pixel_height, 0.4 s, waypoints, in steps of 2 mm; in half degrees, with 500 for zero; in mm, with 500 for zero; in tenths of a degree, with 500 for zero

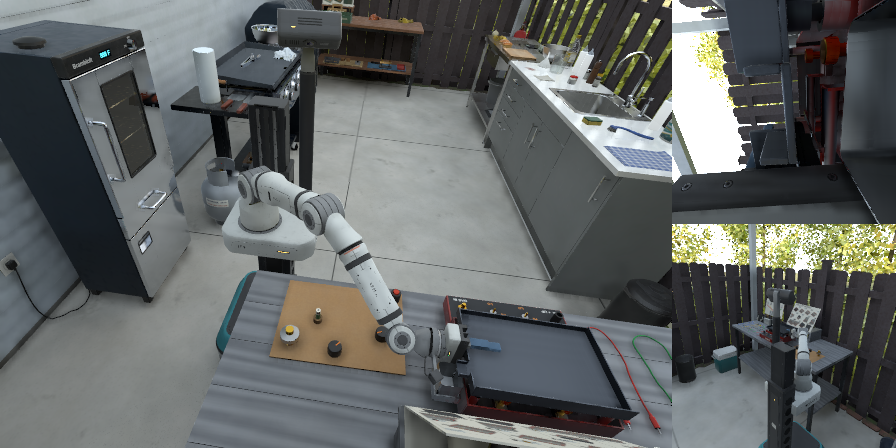R 432 752 471, 99 -1 -13, 1 100 -1, 22. Base. Camera 1726, 4 63 78, 100 -7 0

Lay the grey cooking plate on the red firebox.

R491350487498500493478 B500500501
